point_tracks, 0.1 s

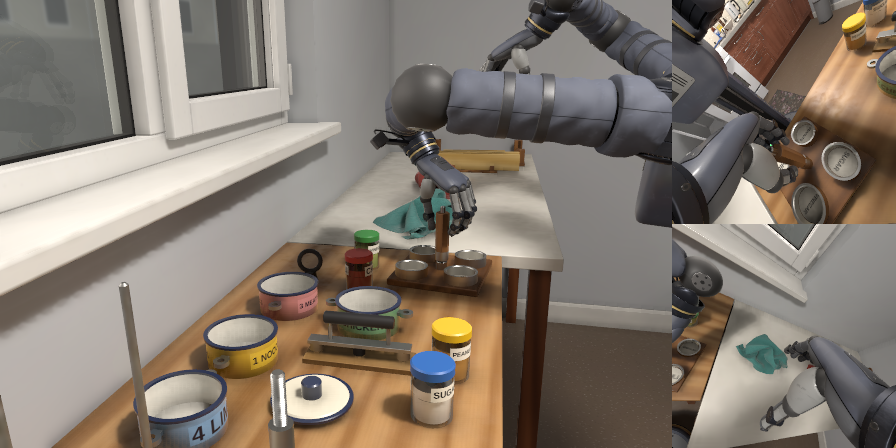R 361 -277 1181, 3 96 28, -78 -15 60, 96, tips 15 -12 123, 21 106 124, 4 106 125, -13 107 122, -28 104 102. L 206 5 1061, 3 96 28, -69 -18 70, 34, tips 15 -22 124, 21 -71 125, 4 -70 125, -13 -69 122, -28 -69 109. Camera 413, -3 -96 -28
0: (506.8, 34.4, 1.147)
1: (530.6, 93.9, 1.146)
2: (478.1, 93.2, 1.216)
3: (0.015, -0.012, 0.123)
4: (0.021, 0.106, 0.124)
5: (0.004, 0.106, 0.125)
6: (-0.013, 0.107, 0.122)
7: (-0.028, 0.104, 0.102)
10: (443.5, 163.7, 1.027)
11: (430.7, 222.9, 1.079)
12: (453.8, 228.1, 1.042)
13: (0.015, -0.022, 0.124)
14: (0.021, -0.071, 0.125)
15: (0.004, -0.070, 0.125)
16: (-0.013, -0.069, 0.122)
17: (-0.028, -0.069, 0.109)

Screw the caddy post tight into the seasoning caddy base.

0: (506.8, 34.5, 1.147)
1: (530.5, 94.0, 1.146)
2: (478.0, 93.3, 1.216)
10: (443.4, 163.8, 1.027)
11: (429.9, 222.8, 1.081)
12: (454.5, 228.3, 1.041)
13: (0.015, -0.021, 0.125)
14: (0.021, -0.073, 0.126)
15: (0.004, -0.073, 0.125)
16: (-0.013, -0.073, 0.122)
17: (-0.028, -0.075, 0.109)
